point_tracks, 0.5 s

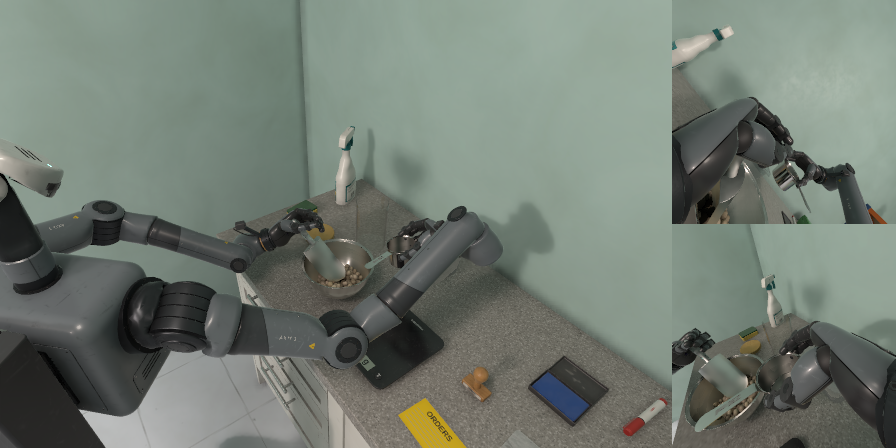R 174 53 1056, -72 44 54, 18 -63 76, 67, tips 17 4 124, 27 84 125, 6 91 125, -16 83 121. L -55 -3 1097, 81 6 -59, -47 67 -58, 0, tips 17 -42 123, 24 -55 124, 6 -52 124, -13 -52 121. Camera 874, 0 -80 -61
0: (444.8, 223.1, 0.992)
1: (402.8, 255.7, 1.023)
2: (404.8, 232.8, 1.089)
3: (0.017, 0.004, 0.124)
4: (0.027, 0.084, 0.125)
5: (0.006, 0.091, 0.125)
6: (-0.016, 0.083, 0.121)
10: (280.9, 219.6, 1.168)
11: (312.3, 224.5, 1.091)
12: (316.1, 219.4, 1.103)
13: (0.017, -0.042, 0.123)
14: (0.024, -0.055, 0.124)
15: (0.006, -0.052, 0.124)
16: (-0.013, -0.052, 0.121)

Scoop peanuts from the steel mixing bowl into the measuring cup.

0: (444.9, 223.0, 0.992)
1: (403.1, 253.5, 1.029)
2: (404.7, 234.5, 1.083)
3: (0.018, 0.024, 0.123)
4: (0.030, 0.077, 0.125)
5: (0.004, 0.078, 0.124)
6: (-0.019, 0.081, 0.121)
10: (277.0, 222.5, 1.180)
11: (303.7, 233.0, 1.092)
12: (315.5, 217.3, 1.128)
13: (0.016, -0.017, 0.123)
14: (0.026, -0.076, 0.124)
15: (0.006, -0.076, 0.125)
16: (-0.016, -0.076, 0.121)
